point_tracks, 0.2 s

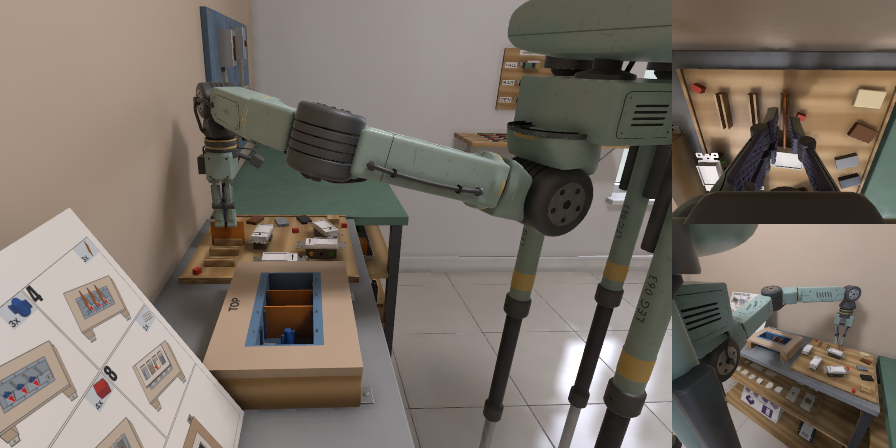R -238 -14 921, -2 93 36, -6 -37 93, 14. Base. Camera 405, 2 -93 -37
0: (221.4, 162.1, 0.877)
1: (224.1, 219.2, 0.905)
2: (226.9, 213.7, 0.937)
base: (0.000, 0.000, 0.000)

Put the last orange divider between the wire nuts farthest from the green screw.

0: (221.8, 165.9, 0.880)
1: (224.4, 222.7, 0.908)
2: (227.2, 217.1, 0.940)
